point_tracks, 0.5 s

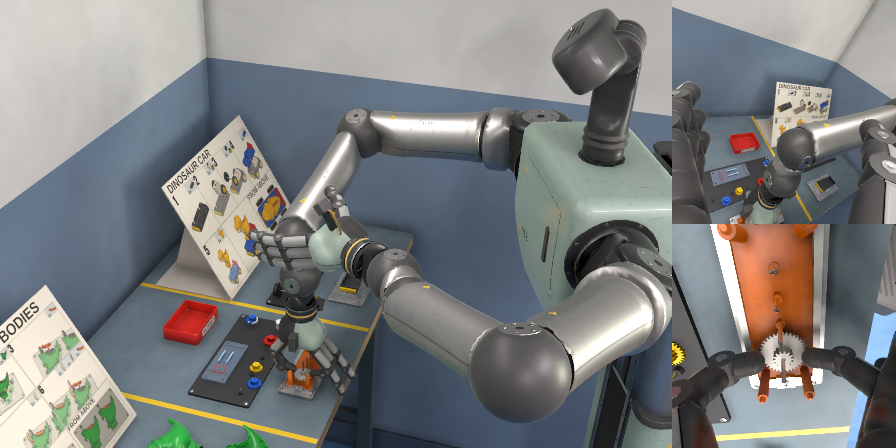R -64 297 1671, 1 86 50, 95 15 -26, 27, tips 0 -24 129, 23 94 137, 0 21 130, -23 86 141. L -62 -7 1347, -61 -34 71, 74 -58 36, 126, tips 0 76 145, 23 -74 147, 0 -74 147, -23 -74 147. Camera 1118, 2 -86 -50
0: (300.8, 324.7, 1.611)
1: (291.2, 371.2, 1.677)
2: (313.8, 375.8, 1.665)
3: (0.000, -0.024, 0.129)
4: (0.023, 0.094, 0.137)
5: (0.000, 0.021, 0.130)
6: (-0.023, 0.086, 0.141)
10: (343.0, 246.3, 1.262)
11: (330.0, 193.0, 1.373)
12: (260.9, 245.8, 1.321)
13: (0.000, 0.076, 0.145)
14: (0.023, -0.074, 0.147)
15: (0.000, -0.074, 0.147)
16: (-0.023, -0.074, 0.147)

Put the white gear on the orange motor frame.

0: (301.0, 325.9, 1.613)
1: (290.7, 372.1, 1.680)
2: (314.4, 377.1, 1.667)
3: (0.000, -0.025, 0.129)
5: (0.000, 0.022, 0.130)
10: (342.9, 246.3, 1.262)
11: (330.0, 193.1, 1.373)
12: (260.8, 245.7, 1.321)
